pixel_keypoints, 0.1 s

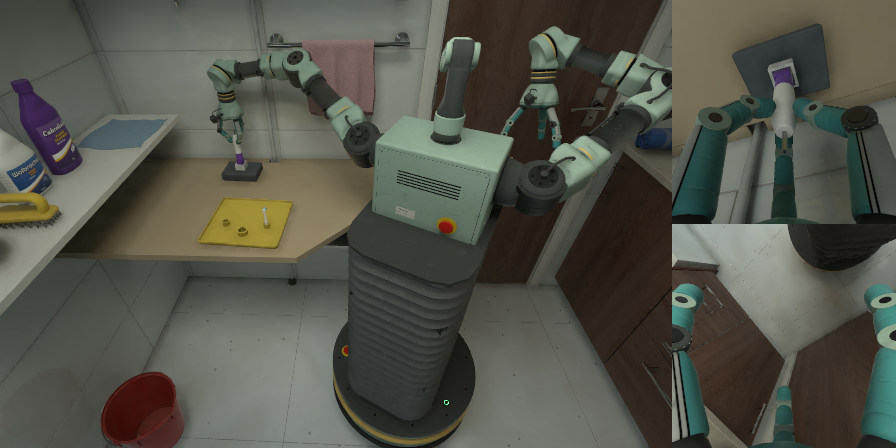R 560 -241 1020, 4 92 39, -29 -36 89, 142, tips 0 -82 147, 71 41 147, -71 41 147. L -378 -320 1351, 2 77 64, -99 10 -9, 19, tips 0 18 146, 15 -9 146, -16 -9 146. Base. Camera 768, -2 -77 -64

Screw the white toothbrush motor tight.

R701306500 L393326500392373500406372501t500502500i502499500m498499500 B500500500
